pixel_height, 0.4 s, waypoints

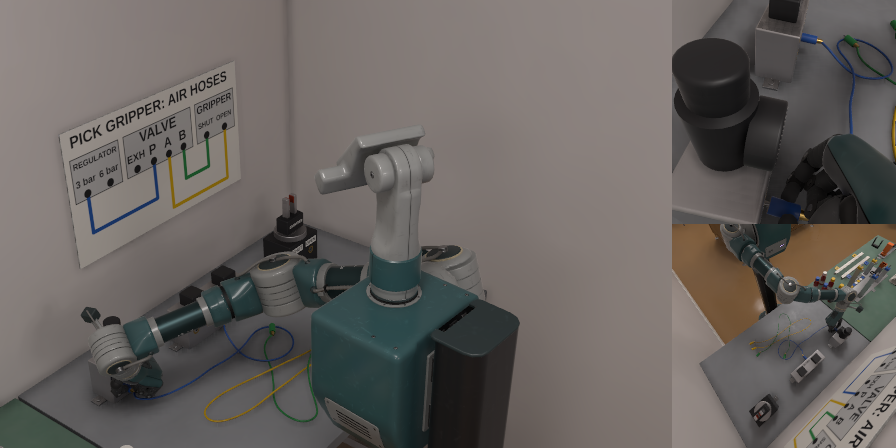R -408 1195 1416, -42 89 16, 69 20 69, 0, tips 13 37 105, 18 58 108, 6 45 63, -10 43 56, -22 42 51. Base. Camera 1224, 0 50 87, 100 0 0

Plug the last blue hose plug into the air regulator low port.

R124386031500504500500t508525482i506474480m500499501r500500500l500500500 B500500500
